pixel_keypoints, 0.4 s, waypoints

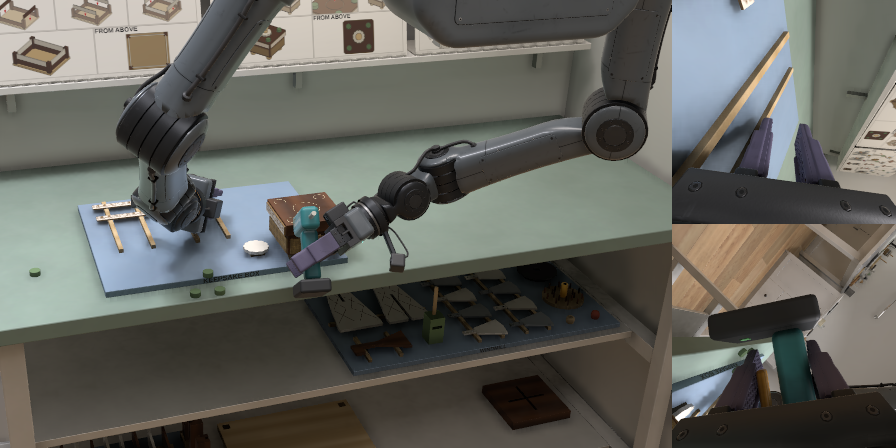R -58 64 1604, -81 53 -24, 17 -18 -97, 51. L -228 -41 1854, 19 -5 98, 23 -97 -9, 28. Base. Camera 1630, 4 -90 -44

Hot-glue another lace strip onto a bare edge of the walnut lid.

R523499500460562499466554501 L360431515355438516352474508 B500500500
